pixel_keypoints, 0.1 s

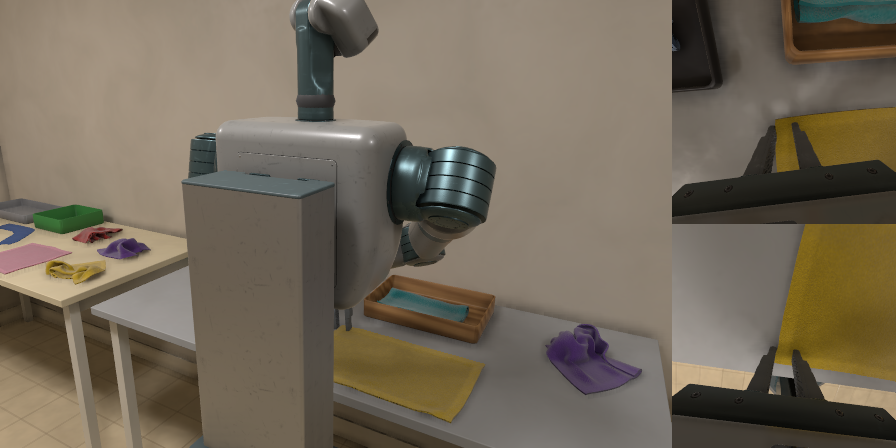R -100 367 1291, 7 97 24, 90 4 -43, 30. L 20 311 1484, 6 97 25, 90 5 -43, 30. Base. Camera 1532, 1 -96 -28

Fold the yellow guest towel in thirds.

R460643499457704497471707500 L504596499513652500501649498 B500500500
